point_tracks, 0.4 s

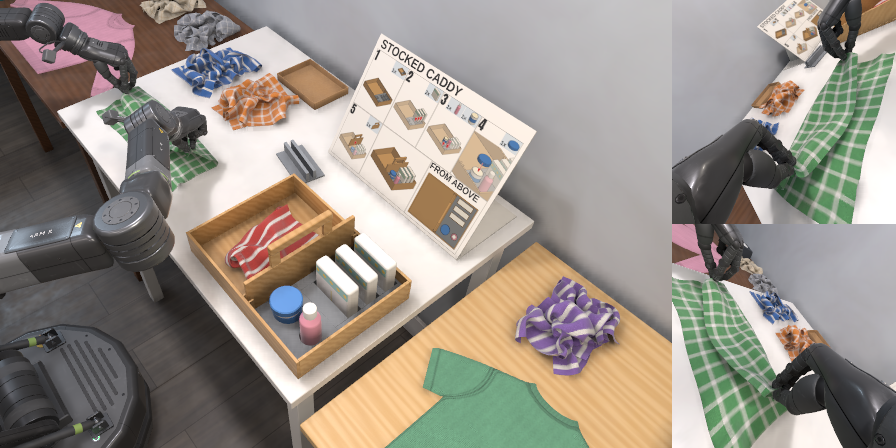R -338 -182 1332, 4 51 86, 24 -84 48, 0, tips 16 37 125, 24 48 125, 6 48 126, -10 43 56, -22 42 51. L -529 -344 1470, 18 63 75, -98 17 9, 0, tips 14 -39 125, 24 -47 125, 6 -51 126, -10 -43 56, -22 -42 51. Base. Camera 1805, 1 -65 -76
0: (172.4, 107.6, 1.229)
1: (185.5, 146.5, 1.327)
2: (188.7, 139.7, 1.337)
3: (0.016, 0.037, 0.125)
4: (0.024, 0.048, 0.125)
5: (0.006, 0.048, 0.126)
6: (-0.010, 0.043, 0.056)
7: (-0.022, 0.042, 0.051)
10: (102.0, 45.3, 1.379)
11: (121.1, 87.1, 1.471)
12: (128.7, 85.5, 1.469)
13: (0.014, -0.039, 0.125)
14: (0.024, -0.047, 0.125)
15: (0.006, -0.051, 0.126)
16: (-0.010, -0.043, 0.056)
17: (-0.022, -0.042, 0.051)
base: (0.000, 0.000, 0.000)

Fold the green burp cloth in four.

0: (162.3, 124.5, 1.230)
1: (177.6, 159.3, 1.333)
2: (180.6, 152.1, 1.341)
3: (0.020, 0.076, 0.103)
4: (0.017, 0.030, 0.116)
5: (0.003, 0.029, 0.113)
7: (-0.021, 0.041, 0.051)
10: (90.9, 58.6, 1.386)
11: (114.1, 99.0, 1.476)
12: (121.5, 96.9, 1.473)
13: (0.020, -0.079, 0.104)
14: (0.018, -0.030, 0.116)
15: (0.004, -0.031, 0.114)
17: (-0.021, -0.042, 0.051)
